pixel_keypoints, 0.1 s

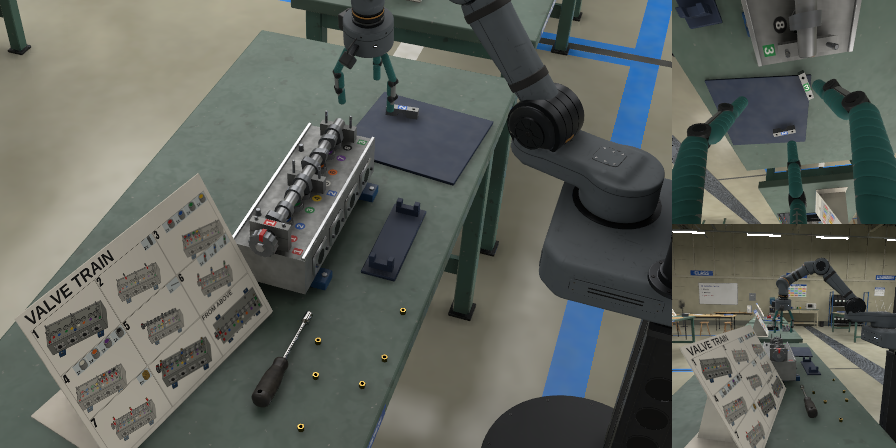R 71 -273 2048, 4 65 76, -97 21 -13, 104. Base. Camera 1320, 1 -75 -66

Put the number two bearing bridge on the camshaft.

R541237524569294523514310523
